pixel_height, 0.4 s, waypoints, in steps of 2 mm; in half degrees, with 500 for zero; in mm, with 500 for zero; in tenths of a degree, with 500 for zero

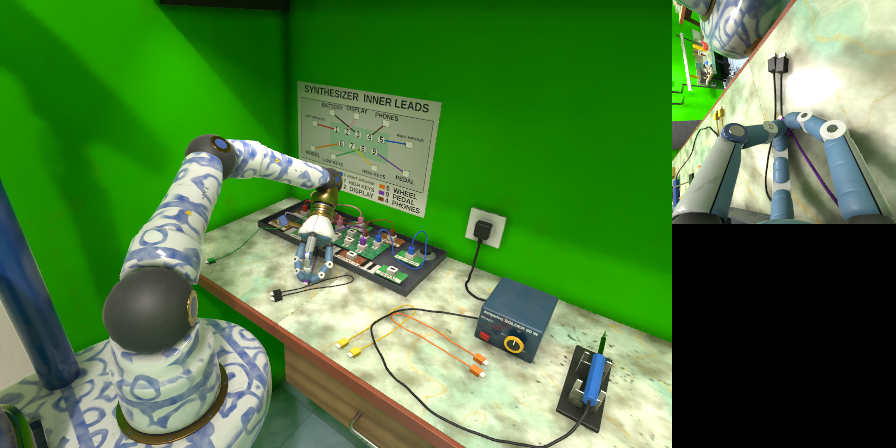R -52 531 725, -16 66 -73, 15 75 64, 4, tips 0 -5 142, 13 2 145, -12 2 146. Base. Camera 1427, 1 47 88, 100 -3 0

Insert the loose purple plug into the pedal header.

R312258474521504486496t500504498i480495489m520495488 B500500500
